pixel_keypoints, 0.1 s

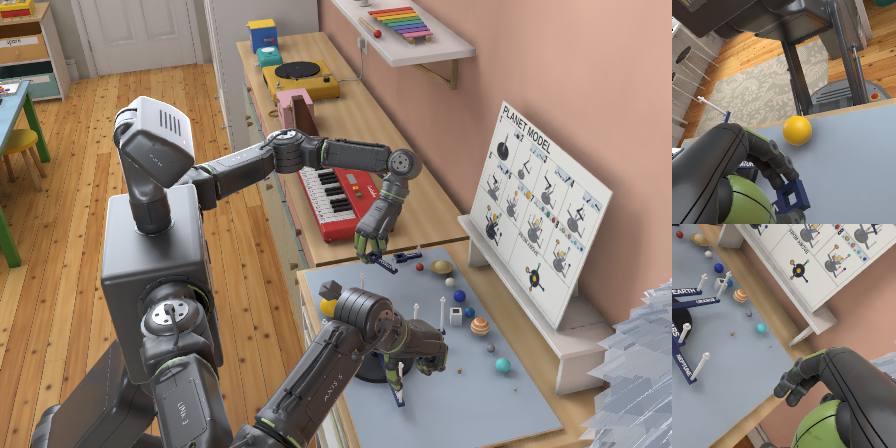R 121 240 1063, 6 83 55, 78 -38 50, 43, tips 15 18 124, 23 76 126, 6 75 125, -10 40 66, -21 39 59. L 86 69 1546, 8 83 56, 71 -44 55, 23, tips 14 -27 124, 24 -65 126, 6 -66 125, -10 -41 57, -21 -40 52. Base. Camera 1802, -5 -84 -54

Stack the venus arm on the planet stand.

R574637500559737499589707501t500499500i500500500m500500500l501500499 L533465484538526483533536485t503484496i498511497m500506498r500500500l500499499 B500500500
